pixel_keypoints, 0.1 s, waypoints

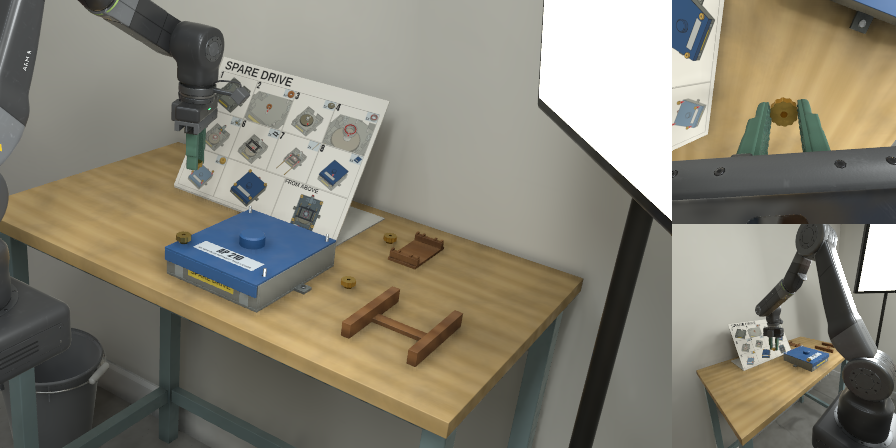R -270 -122 1649, -9 91 41, -19 39 -90, 25. Base. Camera 716, 9 -91 -41

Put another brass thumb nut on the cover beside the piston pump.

R402332483398420476401426490 B500500500
